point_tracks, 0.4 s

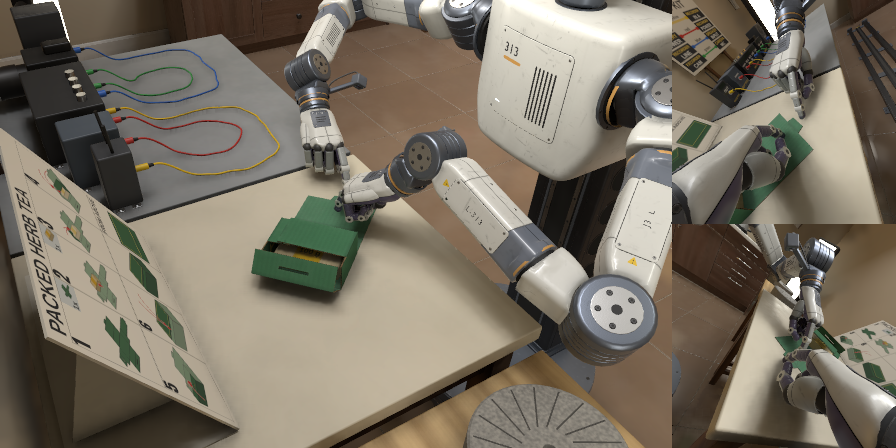R -7 -87 1169, 5 91 42, 23 39 -89, 0, tips 33 78 94, 29 110 121, 5 40 64, -10 37 59, -22 38 55. L 53 0 1043, -5 76 65, 87 36 -35, 0, tips 33 -79 95, 29 -111 121, 6 -40 64, -10 -38 59, -22 -37 54. Base. Camera 1462, 1 -78 -63
0: (328.0, 119.1, 1.119)
1: (330.4, 177.1, 1.178)
2: (332.7, 180.4, 1.160)
3: (0.033, 0.078, 0.094)
4: (0.029, 0.110, 0.121)
5: (0.005, 0.040, 0.064)
6: (-0.010, 0.037, 0.059)
7: (-0.022, 0.038, 0.055)
10: (371.2, 167.4, 0.965)
11: (369.9, 225.3, 1.040)
12: (359.9, 221.2, 1.047)
13: (0.033, -0.079, 0.095)
14: (0.029, -0.111, 0.121)
15: (0.006, -0.040, 0.064)
16: (-0.010, -0.038, 0.059)
17: (-0.022, -0.037, 0.054)
base: (0.000, 0.000, 0.000)

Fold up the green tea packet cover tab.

0: (328.4, 114.6, 1.098)
1: (328.9, 169.6, 1.172)
2: (331.3, 174.3, 1.155)
3: (0.033, 0.078, 0.095)
4: (0.029, 0.110, 0.122)
6: (-0.010, 0.037, 0.058)
10: (368.9, 172.1, 0.974)
11: (370.8, 230.3, 1.045)
12: (360.8, 226.6, 1.053)
14: (0.029, -0.096, 0.125)
17: (-0.022, -0.038, 0.054)
